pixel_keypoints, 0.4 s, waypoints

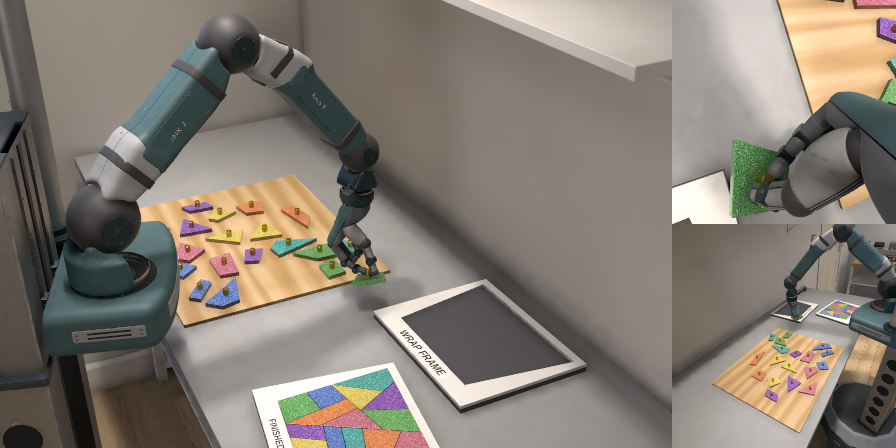R 53 92 1790, 47 88 4, -69 35 63, 5, tips 20 21 125, 19 43 117, 5 40 64. Base. Camera 985, -4 -89 -46

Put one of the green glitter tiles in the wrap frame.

R539507456570588473560594467t500505499i500496498m500500500 B500500500
